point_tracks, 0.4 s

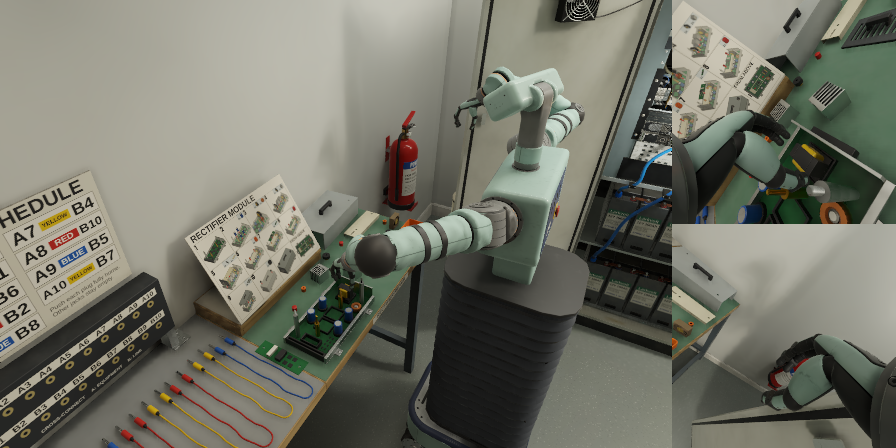R 478 -366 1595, 4 82 57, -74 -36 57, 39, tips 13 14 105, 20 64 106, 5 65 105. L 26 180 1350, 6 83 55, 68 37 -63, 49, tips 13 -8 105, 20 -70 105, 5 -70 106. Base. Camera 995, -4 -82 -57
0: (468.4, 92.3, 1.527)
1: (471.2, 126.2, 1.578)
2: (456.8, 122.6, 1.612)
3: (0.013, 0.014, 0.105)
4: (0.020, 0.064, 0.106)
5: (0.005, 0.065, 0.105)
10: (341.2, 249.8, 1.284)
11: (350.9, 285.5, 1.327)
12: (335.6, 275.4, 1.372)
13: (0.013, -0.008, 0.105)
14: (0.020, -0.070, 0.105)
15: (0.005, -0.070, 0.106)
base: (0.000, 0.000, 0.000)

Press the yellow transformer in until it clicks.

0: (468.3, 92.3, 1.527)
1: (471.1, 126.2, 1.578)
2: (456.7, 122.6, 1.612)
3: (0.013, 0.013, 0.105)
5: (0.005, 0.064, 0.105)
10: (341.0, 249.9, 1.283)
11: (349.2, 284.5, 1.332)
12: (337.0, 276.4, 1.367)
13: (0.013, -0.014, 0.105)
14: (0.020, -0.062, 0.105)
15: (0.005, -0.061, 0.106)
